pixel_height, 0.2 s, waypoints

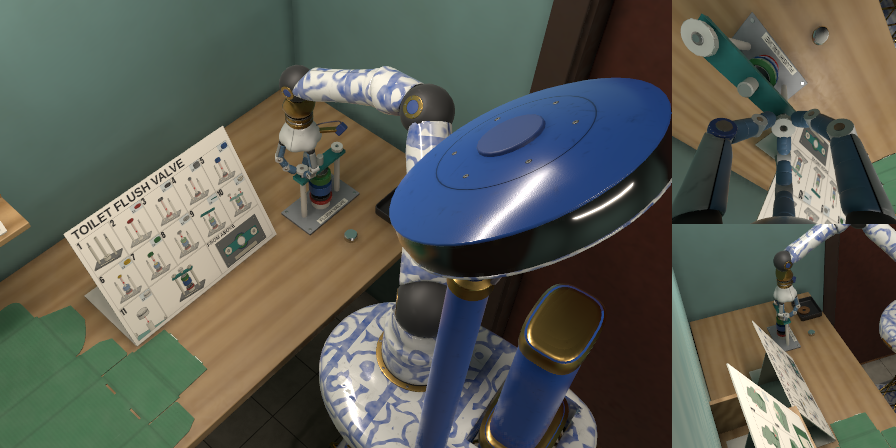R -74 1293 1201, 1 100 0, -41 0 -91, 21, tips 0 -19 146, 16 8 146, -16 9 145. Base. Camera 1472, 0 78 63, 100 0 0

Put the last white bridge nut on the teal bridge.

R301168175500500500485t500512494i485490491m515490492
